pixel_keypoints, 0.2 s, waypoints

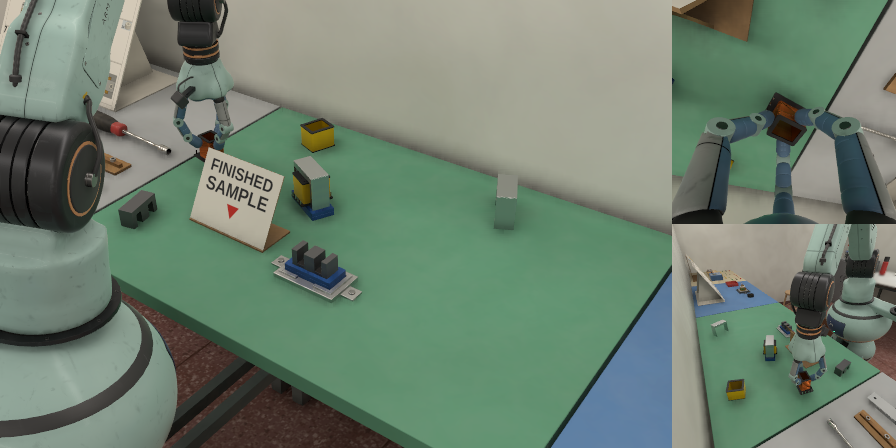R -219 -150 1455, 2 83 56, -66 -41 63, 29, tips 0 -21 146, 20 11 146, -21 11 146. Base. Camera 757, -2 -83 -56

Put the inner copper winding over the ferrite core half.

R365236478378339482367329477t500509496i486493493m515494494
